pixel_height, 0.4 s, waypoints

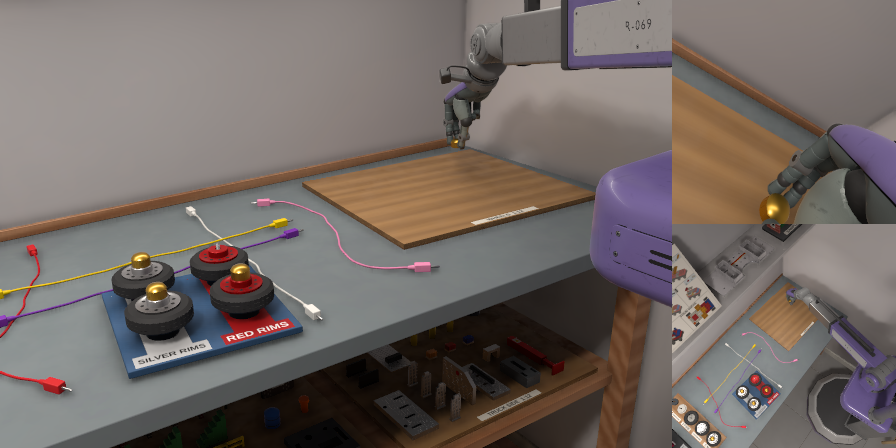R 232 356 1323, 0 100 0, -25 0 97, 18, tips 15 30 122, 24 63 123, 6 63 123, -8 29 67, -17 31 59. Base. Camera 447, -1 37 93, 100 3 0

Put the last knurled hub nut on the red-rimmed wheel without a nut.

R425149093500465501483t503522491i498488497m499489495r500500496l501500498 B500500500
